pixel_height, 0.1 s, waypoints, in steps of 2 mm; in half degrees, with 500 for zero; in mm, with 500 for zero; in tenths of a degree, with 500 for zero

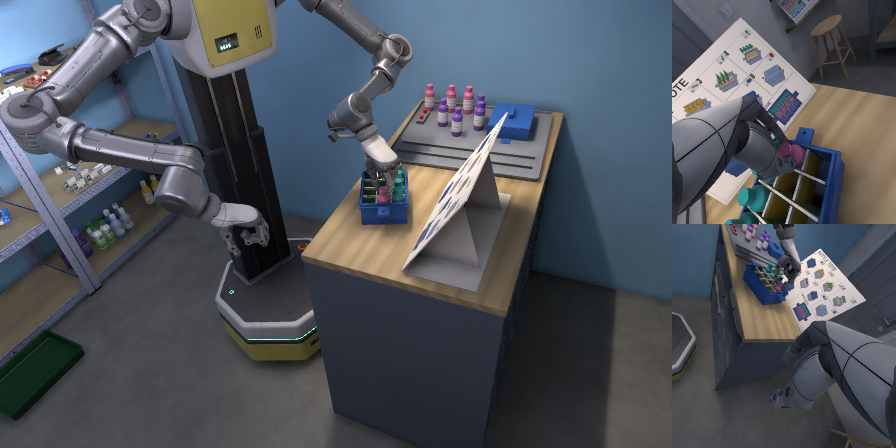R -278 719 845, 0 100 0, 93 0 37, 31, tips 13 18 134, 16 83 135, 7 47 80, -11 44 71. L 49 772 1106, 2 100 -2, -64 2 77, 13, tips 15 -31 134, 16 -72 135, 7 -48 68, -11 -46 61. Base. Camera 1700, -7 62 78, 99 11 0

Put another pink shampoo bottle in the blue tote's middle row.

R250245490500499500500t500500500i500500500m500501499r500500499 L381189464500500500506t500503500i500498500m499500507r500501505 B500500500
